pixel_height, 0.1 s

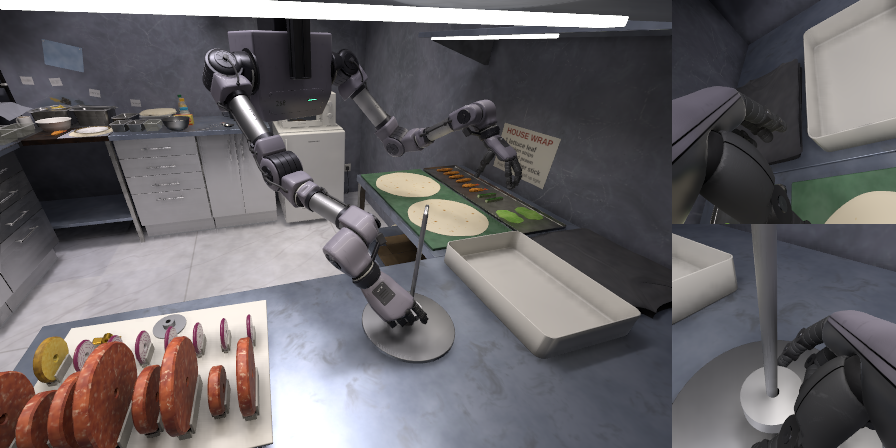R 170 538 534, 40 85 35, 59 6 -81, 49, tips 15 3 124, 24 90 126, 5 44 74, -11 40 66, -27 37 59. L 525 383 970, 0 100 0, -63 0 78, 96, tips 15 12 123, 26 -105 124, 5 -106 125, -16 -106 122, -40 -102 103. Base. Camera 590, 0 50 87, 100 -1 0

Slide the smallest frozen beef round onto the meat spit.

R405310052500500500499t500500500i500500500m500500500r500500500l500500500
